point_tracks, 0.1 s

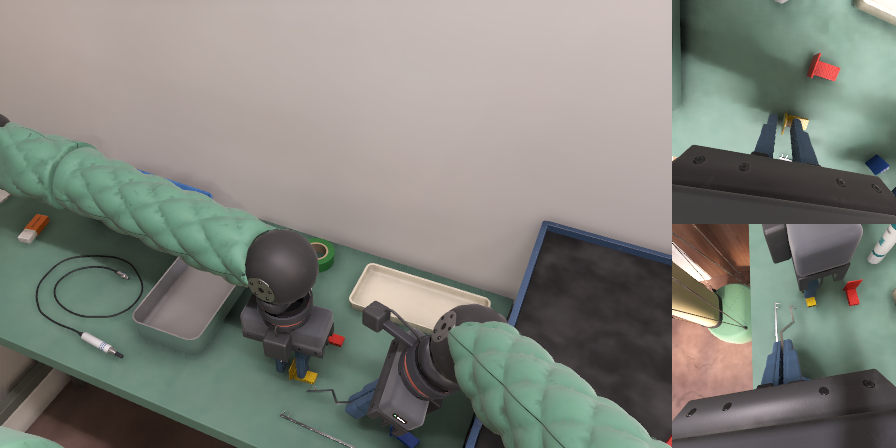R 28 227 867, -56 47 68, 31 -64 70, 2. L -61 196 965, 2 70 71, 95 22 -24, 20. Camera 1619, 1 -74 -68
0: (418.6, 372.8, 0.785)
1: (354.7, 411.7, 0.859)
2: (359.8, 397.0, 0.875)
10: (285.3, 311.4, 0.880)
11: (304.6, 368.0, 0.960)
12: (277.8, 360.3, 0.970)

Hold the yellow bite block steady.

0: (418.6, 372.9, 0.785)
1: (354.9, 411.0, 0.860)
2: (359.6, 397.8, 0.874)
10: (285.5, 311.4, 0.880)
11: (298.0, 366.0, 0.963)
12: (284.6, 362.2, 0.968)
